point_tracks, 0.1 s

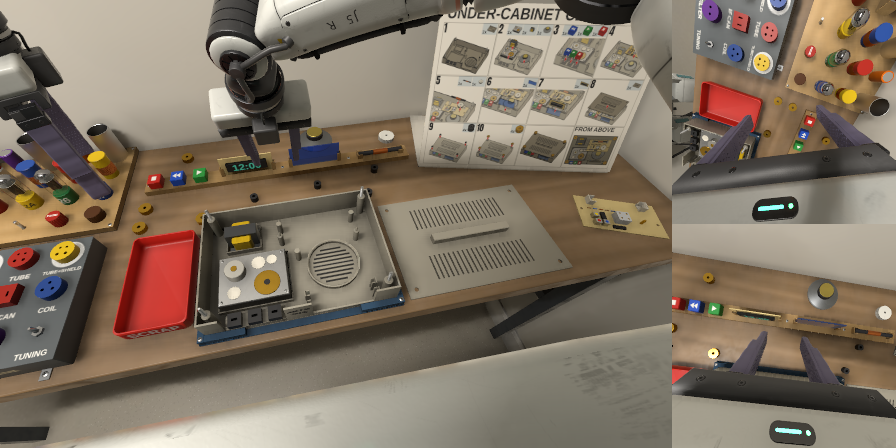R -113 -129 539, -8 22 97, 98 -16 12, 62. L -389 -90 454, 1 63 78, -62 -60 50, 118. Base. Head -10 55. Camera 464, 0 -57 -82
0: (264.4, 116.8, 0.422)
1: (252.5, 157.0, 0.534)
2: (296.4, 151.0, 0.543)
10: (22.4, 90.6, 0.361)
11: (79.9, 145.2, 0.489)
12: (96.8, 189.9, 0.420)
base: (0.000, 0.000, 0.000)
head: (-0.173, 0.961)

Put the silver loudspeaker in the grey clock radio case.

0: (281.3, 102.9, 0.453)
1: (266.8, 142.2, 0.566)
2: (308.1, 136.7, 0.575)
10: (22.5, 90.7, 0.361)
11: (79.9, 145.3, 0.489)
12: (96.7, 189.9, 0.420)
